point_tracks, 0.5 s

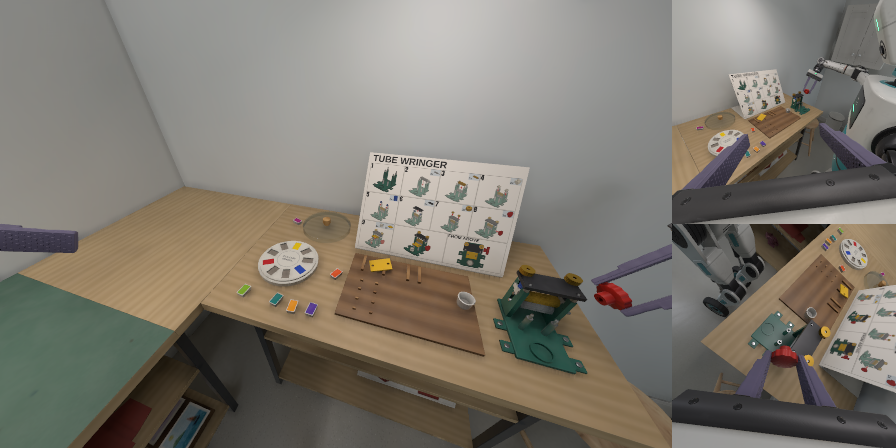R 509 129 406, -47 62 62, -19 -76 62, 46. L -278 40 194, 86 10 50, 46 30 -84, 128. Base. Camera 487, 0 -81 -58
0: (717.6, 259.6, 0.331)
1: (634.3, 312.5, 0.386)
2: (599.0, 277.3, 0.427)
10: (-302.8, 269.9, 0.134)
11: (-79.5, 328.8, 0.132)
12: (62.7, 239.0, 0.256)
base: (0.000, 0.000, 0.000)

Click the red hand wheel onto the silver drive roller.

0: (727.2, 294.5, 0.365)
1: (629.4, 322.1, 0.426)
2: (610.6, 293.3, 0.461)
10: (-302.9, 270.1, 0.134)
11: (-79.6, 329.1, 0.132)
12: (62.7, 239.1, 0.256)
